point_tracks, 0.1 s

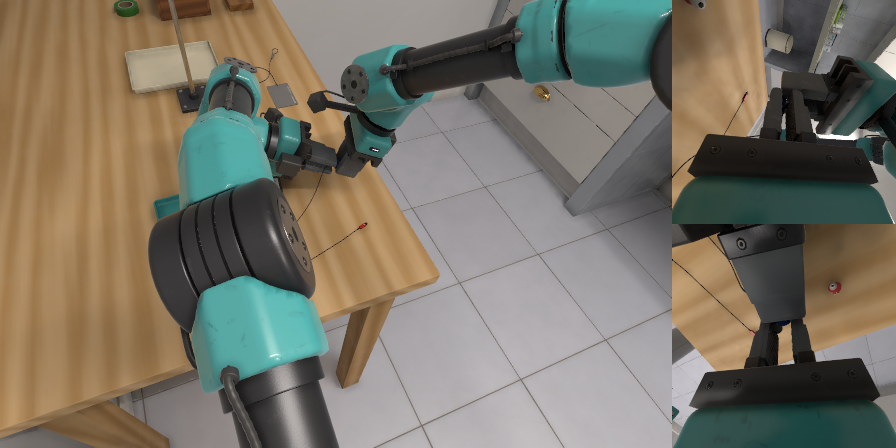R 19 -109 747, -43 56 70, -10 -81 58, 18. L -16 -115 739, 89 19 42, 45 -55 -71, 9. Camera 633, 8 -58 -81
0: (379.1, 113.5, 0.663)
1: (346.9, 170.8, 0.736)
2: (344.4, 155.6, 0.758)
10: (261.8, 141.1, 0.689)
11: (329.5, 153.8, 0.729)
12: (322.5, 164.4, 0.750)

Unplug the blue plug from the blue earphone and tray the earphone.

0: (379.1, 113.5, 0.662)
1: (346.7, 169.6, 0.737)
2: (344.5, 156.7, 0.756)
10: (261.6, 141.6, 0.690)
11: (329.1, 154.4, 0.730)
12: (322.9, 164.0, 0.749)
